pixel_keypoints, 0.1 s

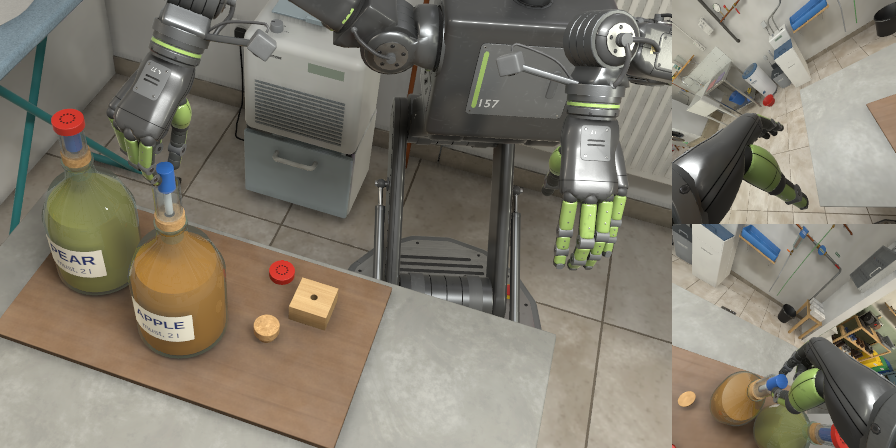R -210 -66 964, -7 66 74, -51 62 -60, 9, tips 15 28 124, 15 62 125, 6 44 69, -10 41 61, -21 40 56. L 271 -2 974, -7 66 75, 1 -75 66, 96, tips 15 12 123, 21 -106 124, 4 -106 125, -13 -107 122, -28 -104 102. Camera 1033, 7 -66 -75

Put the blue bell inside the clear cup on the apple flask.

R318303502332412499322426505t500504499i501495499m500500500r500500500l500500500 L747390500710446500727551500
